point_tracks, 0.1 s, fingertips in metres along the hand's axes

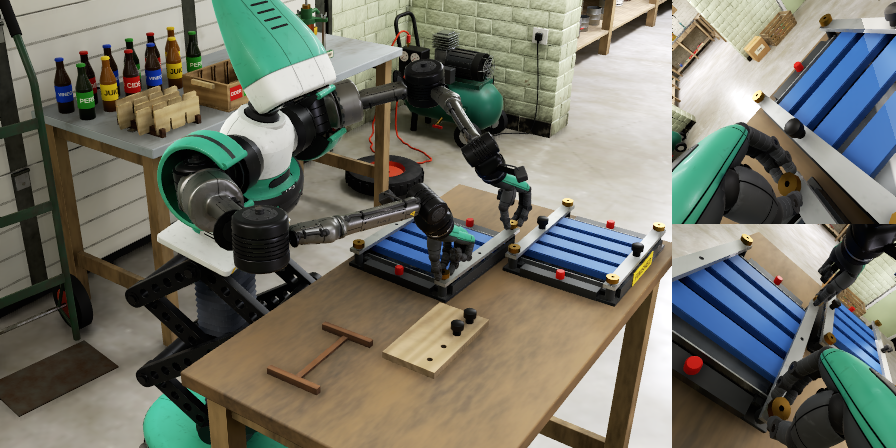R 216 95 1744, -1 89 45, 61 -35 71, 17, tips 15 31 124, 24 61 125, 7 64 125, -10 40 62, -21 39 56. L 395 -5 1940, 0 89 45, -80 27 -53, 16, tips 17 -31 124, 24 -63 125, 5 -62 125, -9 -40 62, -21 -40 56. Base. Camera 940, 0 -89 -45
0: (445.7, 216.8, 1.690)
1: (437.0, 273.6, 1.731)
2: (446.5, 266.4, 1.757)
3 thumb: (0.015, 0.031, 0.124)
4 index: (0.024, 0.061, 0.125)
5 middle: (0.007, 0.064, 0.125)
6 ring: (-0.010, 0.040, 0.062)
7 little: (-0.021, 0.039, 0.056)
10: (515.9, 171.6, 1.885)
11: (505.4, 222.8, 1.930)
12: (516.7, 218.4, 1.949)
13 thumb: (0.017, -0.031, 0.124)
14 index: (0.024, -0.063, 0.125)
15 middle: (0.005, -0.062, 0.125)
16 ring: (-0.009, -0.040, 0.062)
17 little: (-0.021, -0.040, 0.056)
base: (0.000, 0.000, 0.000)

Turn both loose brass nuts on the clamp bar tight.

0: (445.6, 216.5, 1.689)
1: (437.7, 271.0, 1.739)
2: (446.4, 268.3, 1.749)
3 thumb: (0.016, 0.050, 0.117)
4 index: (0.022, 0.052, 0.122)
5 middle: (0.006, 0.054, 0.122)
6 ring: (-0.010, 0.040, 0.059)
7 little: (-0.020, 0.039, 0.055)
10: (516.2, 171.2, 1.886)
11: (507.0, 220.8, 1.938)
12: (515.7, 219.7, 1.943)
13 thumb: (0.017, -0.050, 0.118)
14 index: (0.022, -0.053, 0.122)
15 middle: (0.005, -0.053, 0.121)
16 ring: (-0.009, -0.040, 0.059)
17 little: (-0.021, -0.040, 0.054)
